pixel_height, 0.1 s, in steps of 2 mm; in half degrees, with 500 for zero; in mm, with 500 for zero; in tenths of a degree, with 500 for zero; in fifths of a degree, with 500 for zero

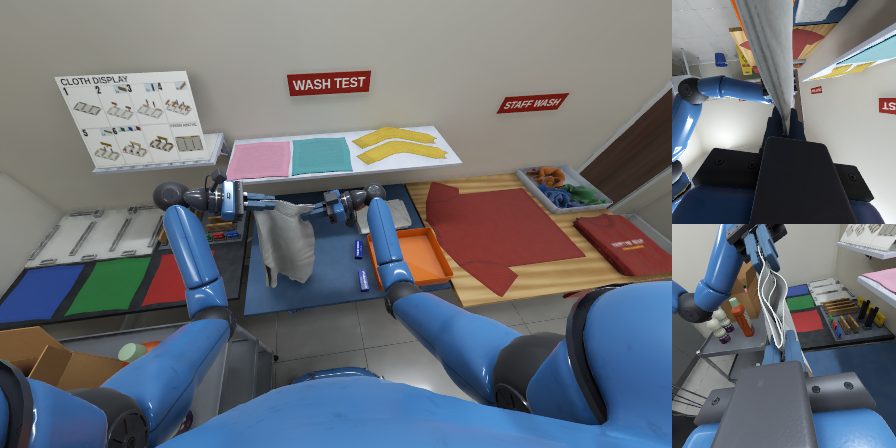R -98 540 461, -96 21 -17, -18 1 98, 9. L -186 462 437, 87 40 29, -17 -31 94, 9. Base. Head -6 52. Camera 1752, 0 79 62, 100 0 0

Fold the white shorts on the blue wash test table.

R305211612501503494498 L268201646495498490496 B500500500 E500500
